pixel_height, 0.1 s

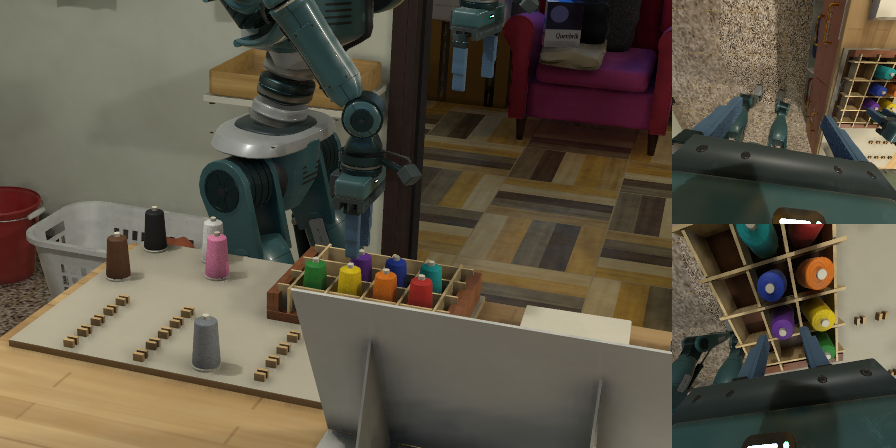R 55 654 1611, 0 100 1, -33 1 -94, 43. L 250 448 1879, 0 100 0, -51 0 -86, 110. Base. Camera 772, 1 36 93, 100 -3 0

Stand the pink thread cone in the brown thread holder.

R336224142502510503507 L472076323 B500500500
